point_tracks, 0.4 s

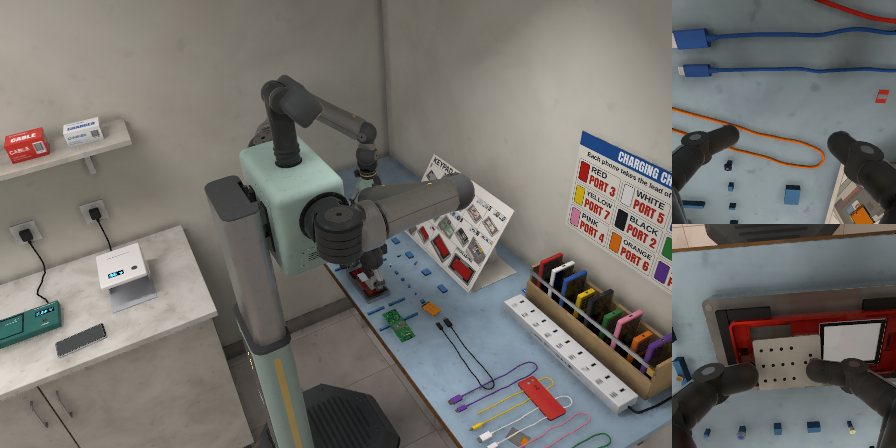R 118 187 1738, 10 80 59, -43 -50 75, 31, tips 0 -27 129, 23 98 133, 0 22 130, -23 97 134. L 131 -56 1999, 10 80 59, 90 -33 29, 64, tips 0 41 140, 23 -101 130, 0 -40 141, -23 -103 129. Base. Camera 2066, -10 -80 -59
0: (369.3, 252.3, 1.667)
1: (375.3, 285.4, 1.719)
2: (367.7, 276.2, 1.757)
3: (0.000, -0.027, 0.129)
4: (0.023, 0.098, 0.133)
5: (0.000, 0.022, 0.130)
6: (-0.023, 0.097, 0.134)
10: (368.0, 180.9, 1.928)
11: (379.9, 204.4, 2.011)
12: (360.1, 211.6, 1.987)
13: (0.000, 0.041, 0.140)
14: (0.023, -0.101, 0.130)
15: (0.000, -0.040, 0.141)
16: (-0.023, -0.103, 0.129)
base: (0.000, 0.000, 0.000)

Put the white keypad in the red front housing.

0: (369.3, 252.2, 1.667)
1: (374.4, 284.3, 1.723)
2: (368.5, 277.1, 1.753)
3: (0.000, -0.021, 0.129)
4: (0.023, 0.103, 0.129)
5: (0.000, 0.015, 0.131)
6: (-0.023, 0.102, 0.129)
10: (367.8, 180.9, 1.928)
11: (379.7, 204.4, 2.011)
12: (360.0, 211.6, 1.987)
14: (0.023, -0.102, 0.130)
15: (0.000, -0.041, 0.141)
